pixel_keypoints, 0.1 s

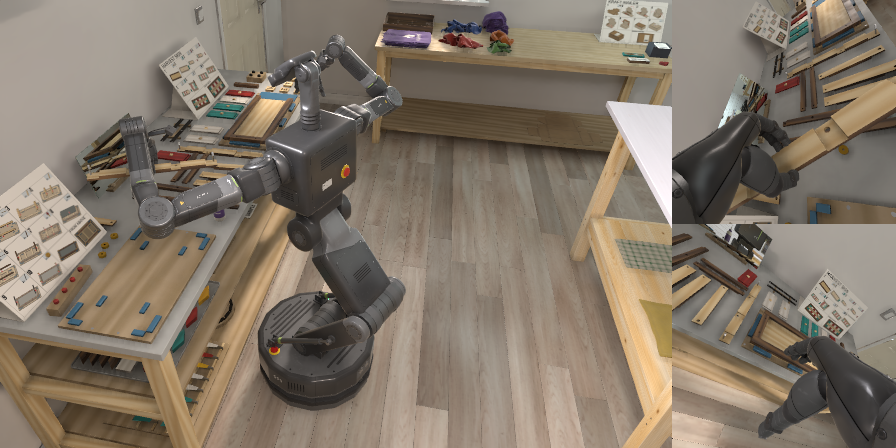R -108 -549 2068, -1 79 62, -95 -21 25, 96, tips 15 -12 123, 21 106 124, 4 106 125, -13 107 122, -28 104 102. L -618 -194 1681, -2 79 62, 26 60 -76, 33, tips 15 -23 124, 23 -71 126, 6 -70 126, -10 -37 60, -22 -41 52. Base. Camera 1119, 1 -79 -62

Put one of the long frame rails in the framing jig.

R473260500t500500500i500500500m500500500r500500500l500500500 L310374482318426486317418479t501482496i499507499m501510497r500500500l500500500 B500500500
